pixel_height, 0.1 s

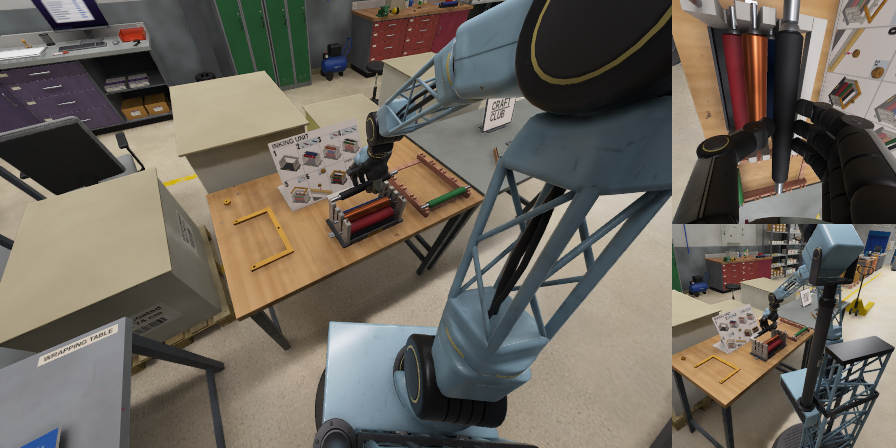R 113 569 639, -5 96 29, -48 -28 83, 21, tips 0 -23 175, 30 22 178, 0 21 178, -30 21 178. Base. Head 3 52. Camera 769, 0 79 62, 100 0 0

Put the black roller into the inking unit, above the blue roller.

R365183197500500500485t500527486i500483494m500483494r500483494 B500500500
